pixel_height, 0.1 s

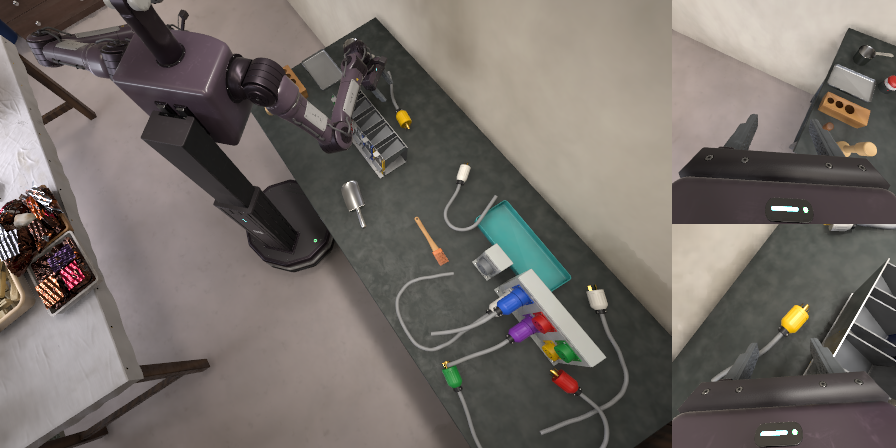R 32 1241 943, 51 84 -19, -36 1 -93, 74. L -659 1114 1139, 38 75 55, 82 0 -57, 74. Base. Camera 1393, -13 94 30, 99 13 0

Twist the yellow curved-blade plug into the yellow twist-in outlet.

R389091142501518501500 L210043279500500500500 B500500500
